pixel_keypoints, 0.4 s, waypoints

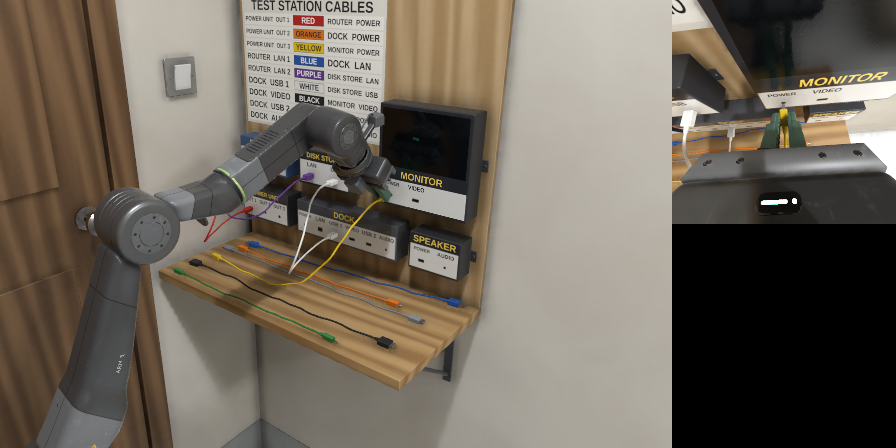R 95 -62 1194, 44 45 78, 78 24 -58, 11. Base. Camera 1426, 0 -93 -37

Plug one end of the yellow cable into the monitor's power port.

R525406506543450503552453509 B500500500
